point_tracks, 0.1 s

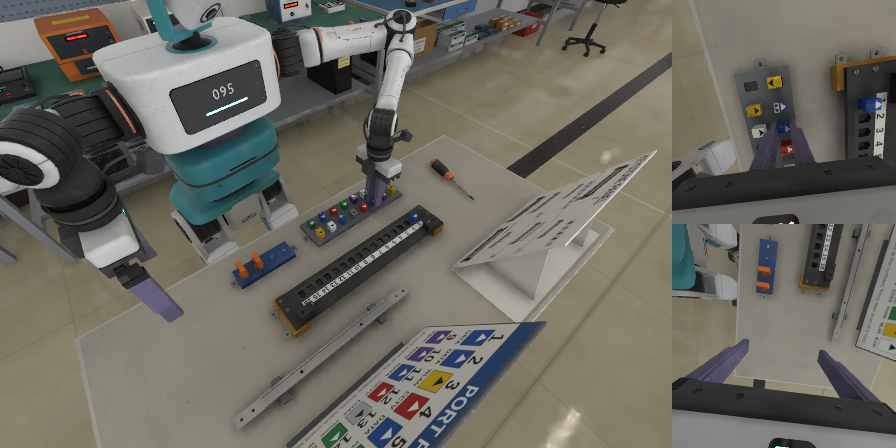R -291 94 492, 1 65 76, 61 60 -52, 128. L 115 -74 911, 2 65 76, 61 60 -52, 21. Base. Camera 679, -1 -65 -76
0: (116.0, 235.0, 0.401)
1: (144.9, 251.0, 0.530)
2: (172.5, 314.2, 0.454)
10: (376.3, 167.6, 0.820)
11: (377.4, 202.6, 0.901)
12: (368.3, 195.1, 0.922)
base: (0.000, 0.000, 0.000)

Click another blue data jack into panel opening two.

10: (376.6, 165.2, 0.814)
11: (375.2, 198.7, 0.900)
12: (370.8, 195.1, 0.911)
